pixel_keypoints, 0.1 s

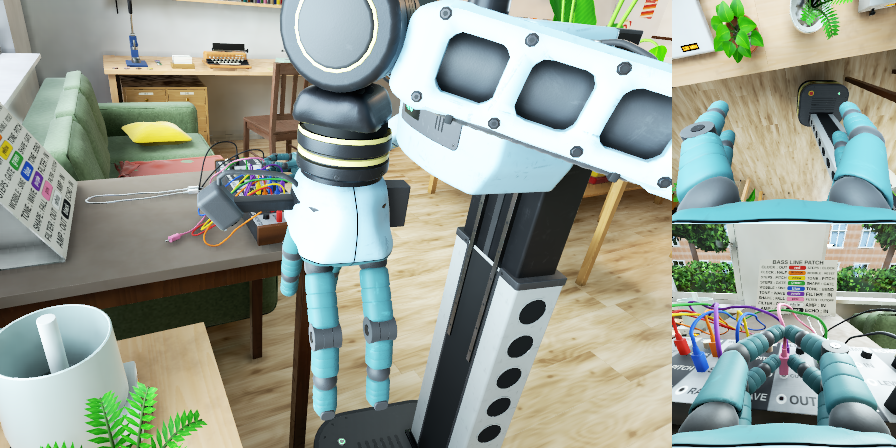R -187 -152 1213, -86 15 -48, -49 -46 74, 0, tips 19 -6 132, 19 7 132, -19 11 131, -19 -11 131. L -7 83 350, -8 89 46, -27 -46 85, 112, tips 19 66 131, 19 -66 131, -19 -66 131, -19 66 131. Base. Camera 525, 8 -89 -46

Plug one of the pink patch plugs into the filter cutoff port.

R470412501433419501430415501t500524486i500467478m500470482r500530481 L502445501472582501514749501 B500500500
